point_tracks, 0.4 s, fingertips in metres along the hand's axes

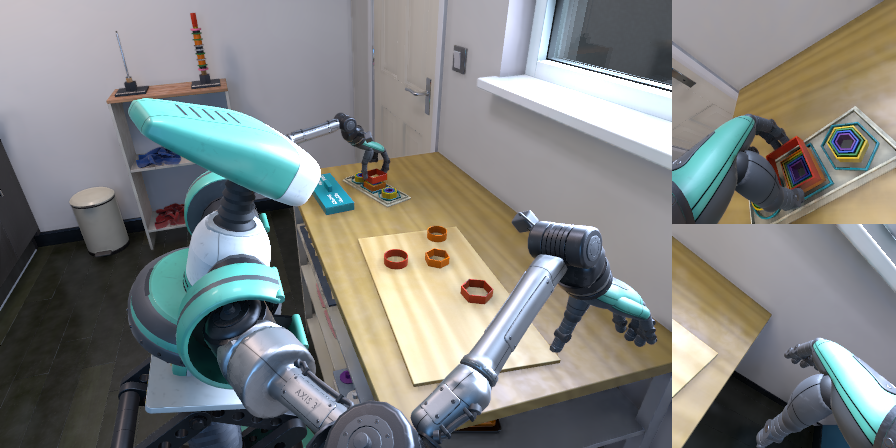R 383 168 679, 5 87 50, 97 -16 19, 96, tips 15 -12 123, 21 106 124, 4 106 125, -13 107 122, -28 104 102. L 136 -177 1568, 6 87 49, -85 30 -44, 60, tips 14 -7 124, 24 -82 125, 6 -83 126, -10 -41 64, -21 -39 57. Base. Camera 696, -5 -87 -50
0: (611.2, 270.3, 0.619)
1: (556.8, 343.9, 0.668)
2: (623.5, 327.5, 0.690)
3 thumb: (0.015, -0.012, 0.123)
4 index: (0.021, 0.106, 0.124)
5 middle: (0.004, 0.106, 0.125)
6 ring: (-0.013, 0.107, 0.122)
7 little: (-0.028, 0.104, 0.102)
10: (373.7, 138.3, 1.509)
11: (364.7, 174.7, 1.550)
12: (383.5, 168.8, 1.586)
13 thumb: (0.014, -0.007, 0.124)
14 index: (0.024, -0.082, 0.125)
15 middle: (0.006, -0.083, 0.126)
16 ring: (-0.010, -0.041, 0.064)
17 little: (-0.021, -0.039, 0.057)
base: (0.000, 0.000, 0.000)

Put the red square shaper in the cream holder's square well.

0: (611.4, 270.5, 0.619)
1: (556.9, 344.0, 0.668)
2: (623.6, 327.7, 0.690)
10: (374.0, 139.6, 1.510)
11: (365.4, 175.8, 1.552)
12: (383.2, 169.9, 1.587)
13 thumb: (0.015, -0.009, 0.124)
14 index: (0.024, -0.081, 0.125)
15 middle: (0.006, -0.082, 0.126)
17 little: (-0.021, -0.039, 0.058)
